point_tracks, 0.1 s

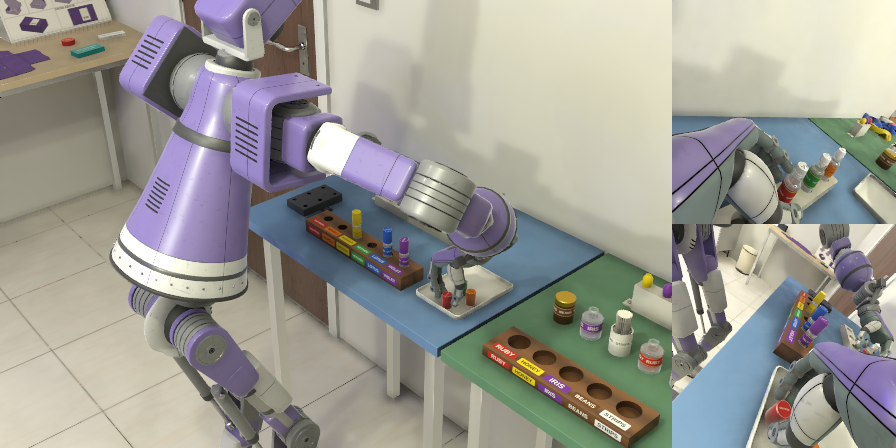R 225 144 1740, 4 86 51, -56 -40 73, 25, tips 14 27 124, 23 67 125, 6 67 126, -10 40 66. L 220 -35 2004, 26 86 -43, -96 17 -23, 35, tips 14 -22 124, 24 -71 126, 6 -72 126, -10 -40 66. Base. Camera 1868, -3 -86 -51
0: (448.4, 244.1, 1.679)
1: (454.1, 299.9, 1.723)
2: (439.4, 289.5, 1.756)
3: (0.014, 0.027, 0.124)
4: (0.023, 0.067, 0.125)
5: (0.006, 0.067, 0.126)
6: (-0.010, 0.040, 0.066)
10: (414.3, 164.7, 2.056)
11: (418.7, 209.8, 1.998)
12: (440.7, 205.9, 2.011)
13: (0.014, -0.022, 0.124)
14: (0.024, -0.071, 0.126)
15: (0.006, -0.072, 0.126)
16: (-0.010, -0.040, 0.066)
base: (0.000, 0.000, 0.000)

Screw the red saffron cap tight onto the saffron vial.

0: (448.4, 244.9, 1.680)
1: (454.1, 300.6, 1.724)
2: (439.5, 290.2, 1.757)
3: (0.015, 0.027, 0.124)
4: (0.023, 0.067, 0.126)
5: (0.006, 0.067, 0.125)
6: (-0.010, 0.040, 0.065)
10: (414.4, 165.4, 2.055)
11: (418.8, 210.5, 1.997)
12: (440.7, 206.6, 2.010)
13: (0.015, -0.022, 0.124)
14: (0.024, -0.072, 0.125)
15: (0.007, -0.072, 0.126)
